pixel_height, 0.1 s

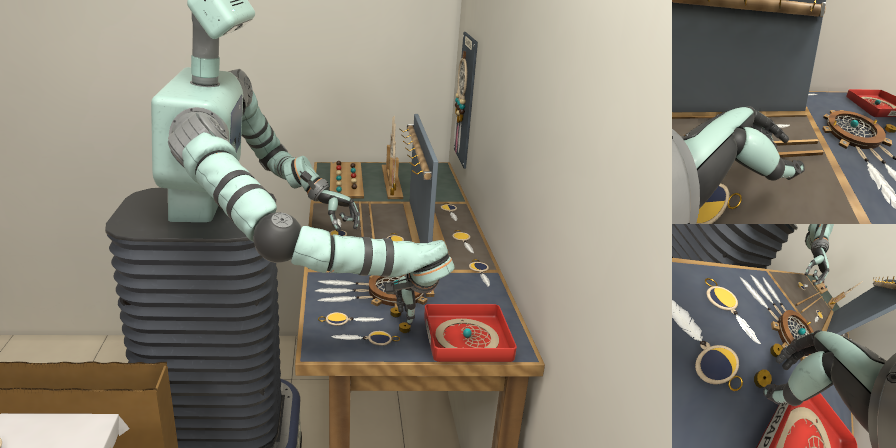R 152 751 1157, 0 100 0, -15 0 99, 33, tips 13 17 104, 20 62 105, 5 62 105. L 29 720 1523, 18 67 -72, -97 0 -24, 20, tips 13 -17 105, 13 -62 105, 5 -36 62. Base. Camera 798, 0 42 91, 100 0 0

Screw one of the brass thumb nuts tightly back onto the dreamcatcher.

R406313044499463500501t500499500i500500500m500500500 L345225078500500500501t500500500i500500500m500500500 B500500500
